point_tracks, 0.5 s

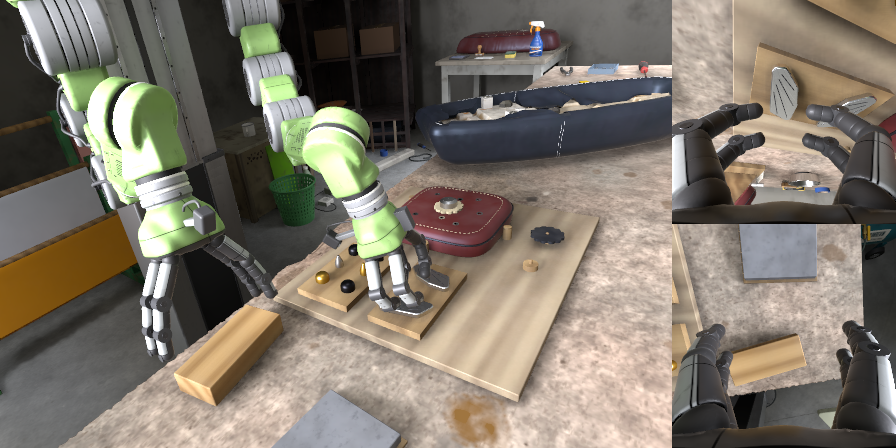R -151 113 549, 31 93 20, -69 36 -63, 126, tips 18 -74 147, 18 74 147, -18 74 147, -18 -74 147. L 115 103 659, 46 84 30, 33 -48 81, 42, tips 18 29 131, 18 -29 131, -18 -29 131, -18 29 131. Base. Camera 472, -12 -88 -47
0: (177.6, 224.2, 0.525)
1: (260.4, 287.6, 0.595)
2: (158.6, 345.2, 0.503)
3: (0.018, -0.074, 0.147)
4: (0.018, 0.074, 0.147)
5: (-0.018, 0.074, 0.147)
6: (-0.018, -0.074, 0.147)
10: (377.8, 224.9, 0.623)
11: (415.9, 279.7, 0.685)
12: (407.9, 304.9, 0.634)
13: (0.018, 0.029, 0.131)
14: (0.018, -0.029, 0.131)
15: (-0.018, -0.029, 0.131)
16: (-0.018, 0.029, 0.131)
base: (0.000, 0.000, 0.000)

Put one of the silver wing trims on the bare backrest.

0: (177.7, 224.3, 0.525)
1: (260.4, 287.7, 0.595)
2: (158.5, 345.3, 0.503)
10: (379.1, 236.7, 0.631)
11: (416.9, 289.9, 0.693)
12: (408.4, 315.6, 0.642)
15: (-0.018, -0.028, 0.131)
